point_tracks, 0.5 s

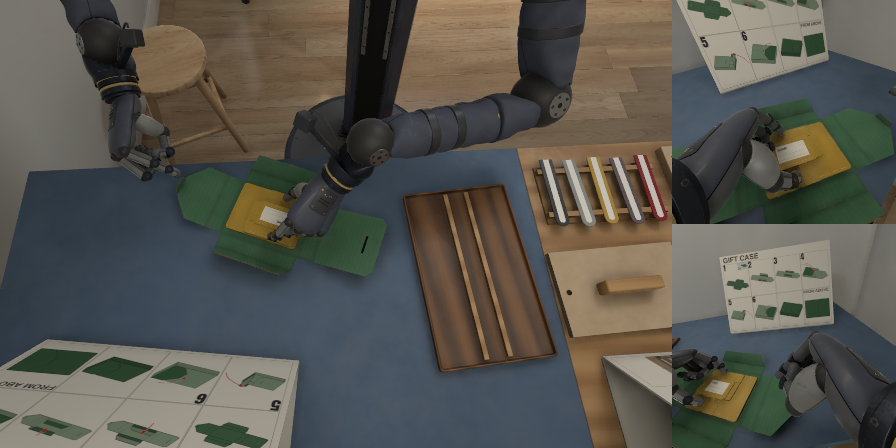R -275 -89 680, 62 58 53, -37 81 -46, 0, tips 21 44 80, 17 47 124, 6 43 74, -10 40 66, -23 39 60. L -100 -15 729, -55 12 82, 32 -88 34, 42, tips 15 -9 124, 15 -88 125, 6 -44 72, -10 -40 62, -22 -41 57. Base. Camera 1501, 1 -36 -93
0: (107.3, 119.6, 0.617)
1: (175.7, 165.9, 0.684)
2: (169.1, 174.8, 0.675)
3: (0.021, 0.044, 0.080)
4: (0.017, 0.047, 0.124)
5: (0.006, 0.043, 0.074)
6: (-0.010, 0.040, 0.066)
7: (-0.023, 0.039, 0.060)
10: (313.4, 204.5, 0.630)
11: (286.0, 200.1, 0.740)
12: (273.3, 230.1, 0.718)
13: (0.015, -0.009, 0.124)
14: (0.015, -0.088, 0.125)
15: (0.006, -0.044, 0.072)
16: (-0.010, -0.040, 0.062)
17: (-0.022, -0.041, 0.057)
base: (0.000, 0.000, 0.000)

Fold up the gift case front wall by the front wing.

0: (107.3, 119.6, 0.617)
1: (175.7, 166.0, 0.684)
2: (169.2, 174.8, 0.675)
3: (0.021, 0.045, 0.080)
4: (0.017, 0.048, 0.125)
10: (320.7, 198.4, 0.599)
11: (290.9, 195.1, 0.709)
12: (278.1, 225.6, 0.688)
14: (0.015, -0.086, 0.125)
15: (0.006, -0.044, 0.074)
16: (-0.010, -0.040, 0.066)
17: (-0.022, -0.040, 0.059)
